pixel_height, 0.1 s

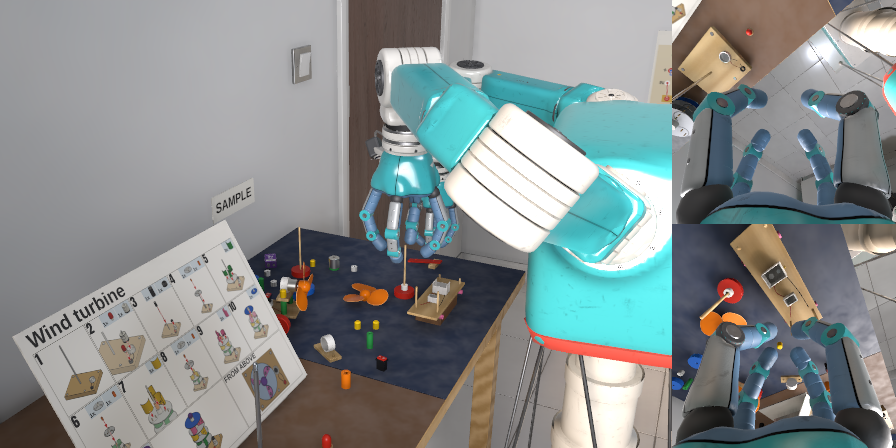R 178 528 1234, 0 100 -1, -27 -1 -96, 22, tips 0 -18 123, 18 0 123, 0 18 123, -18 0 123. L 83 357 822, 0 100 0, 37 0 93, 45, tips 0 29 123, 29 0 123, 0 -29 123, -29 0 123. Base. Camera 689, 0 37 93, 100 1 0

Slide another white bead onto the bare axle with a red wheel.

R431239161500500500501t500500500i500500500m500500500r500500500 L403244332t500499500i500500500m500500500r500500500 B500502464
